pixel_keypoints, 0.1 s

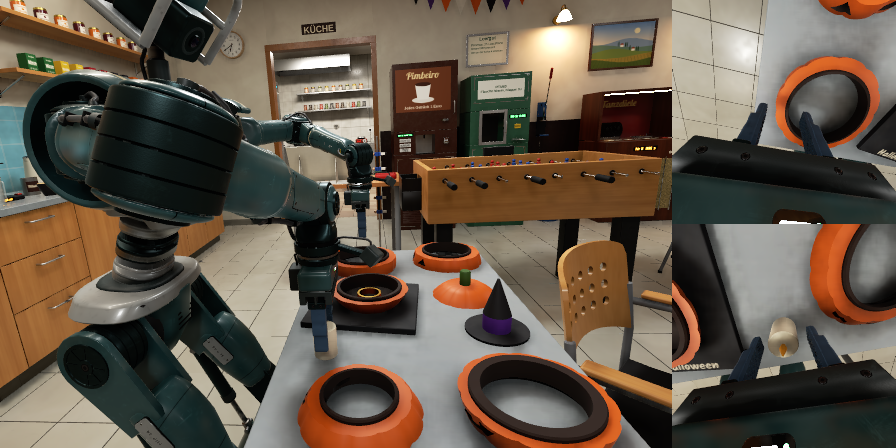R -19 171 599, 6 97 25, -9 25 -96, 60. L 74 19 1044, 6 97 24, -9 25 -96, 46. Base. Camera 350, -6 -97 -24

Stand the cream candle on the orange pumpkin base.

R482558502490643503484683504 L523445500 B500500500
